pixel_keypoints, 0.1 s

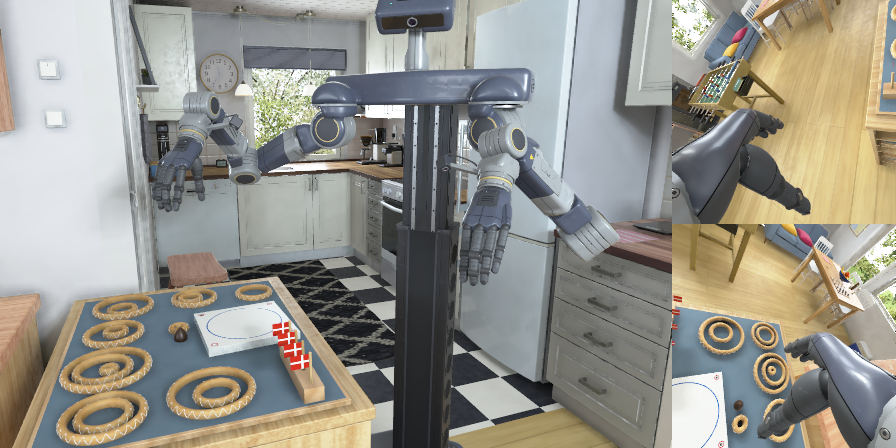R -331 -52 1106, 1 97 23, -26 22 -94, 96, tips 15 -12 123, 21 106 124, 4 106 125, -13 107 122, -28 104 102. L 246 75 873, 1 97 23, 46 -20 87, 96, tips 15 12 123, 21 -106 124, 4 -106 125, -13 -107 122, -28 -104 102. Base. Camera 547, -1 -97 -22

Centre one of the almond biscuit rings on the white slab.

R348383500365457500338471500 L641462500643549500629576500 B515493532
